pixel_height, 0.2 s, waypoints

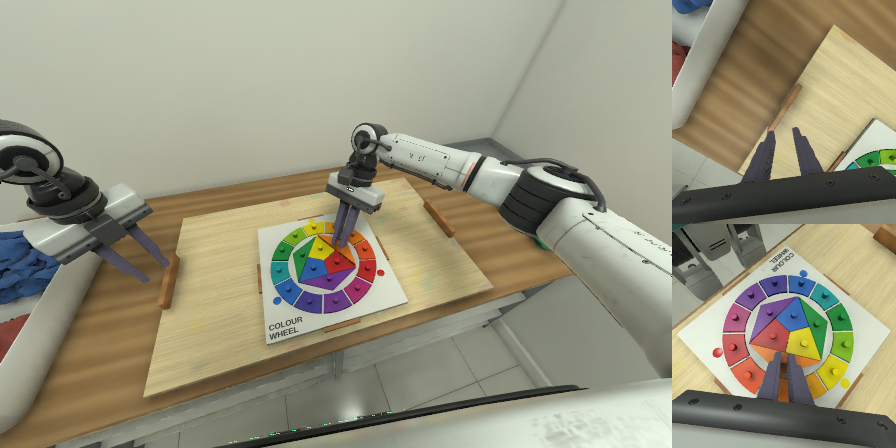R 10 466 360, -23 93 -29, -78 0 62, 12. L -373 397 237, 0 100 0, 53 0 85, 32. Base. Camera 521, 0 74 67, 100 0 0

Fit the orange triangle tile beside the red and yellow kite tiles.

R339241050500500500488 B500500500
